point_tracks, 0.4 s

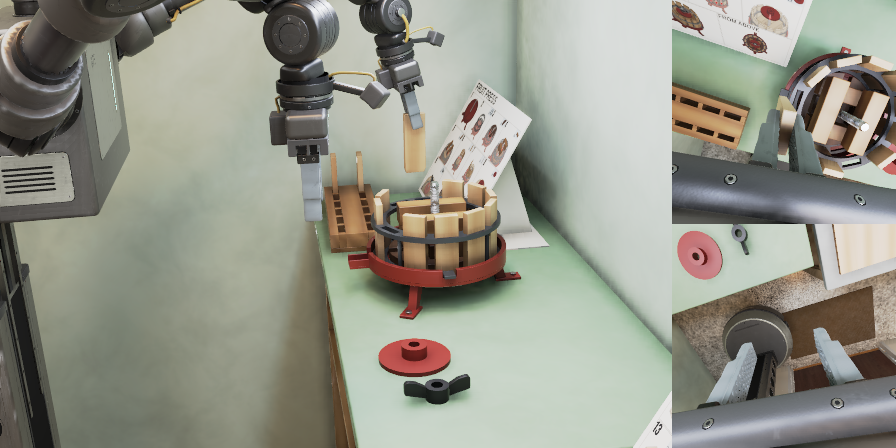R -28 -28 1104, 6 94 34, 0 34 -94, 60. L 148 -194 1689, 29 89 37, 17 33 -93, 11. Base. Camera 676, -6 -94 -34
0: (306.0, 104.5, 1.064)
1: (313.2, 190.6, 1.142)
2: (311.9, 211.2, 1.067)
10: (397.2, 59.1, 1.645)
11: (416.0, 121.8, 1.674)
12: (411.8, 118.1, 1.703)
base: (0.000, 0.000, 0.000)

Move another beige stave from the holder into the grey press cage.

0: (306.0, 104.3, 1.064)
1: (313.0, 190.4, 1.142)
2: (311.7, 211.0, 1.067)
10: (406.2, 81.1, 1.632)
11: (424.5, 143.4, 1.664)
12: (422.6, 140.7, 1.682)
